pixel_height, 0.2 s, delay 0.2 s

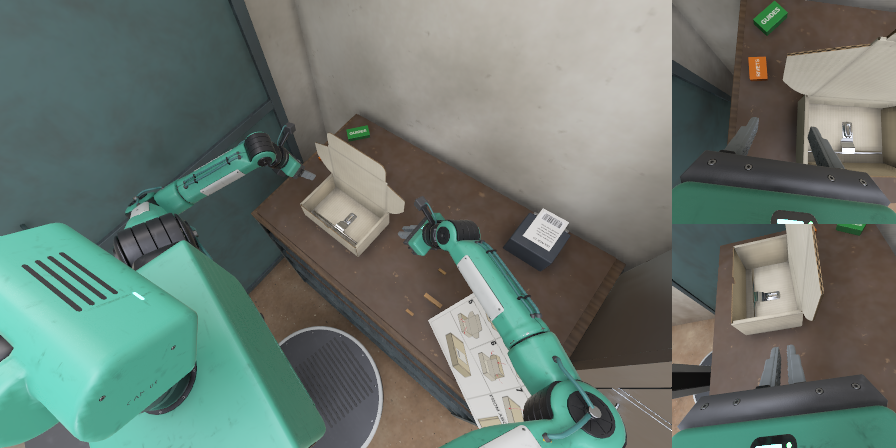R 79 851 392, -48 77 43, 67 1 74, 10. L -223 842 636, 35 89 30, 65 -1 -76, 73. Base. Camera 1004, -12 88 45, 99 14 0

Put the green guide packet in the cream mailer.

R404232153 L301154150501518499500 B500500500
